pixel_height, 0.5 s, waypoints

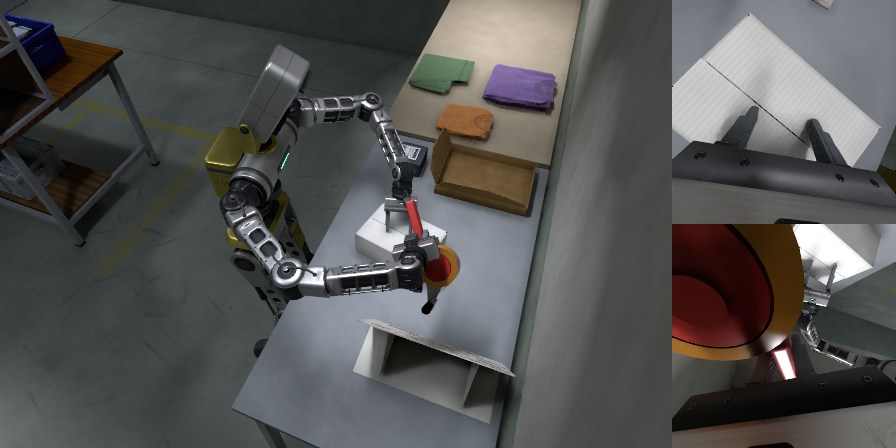R 190 1014 776, 27 43 86, -90 44 6, 22. L 169 1292 1020, -5 88 -48, -99 1 12, 69. Base. Camera 1411, -3 77 63, 100 4 0

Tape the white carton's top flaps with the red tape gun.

R446216372582526503478 L397230109502500500501 B500500500
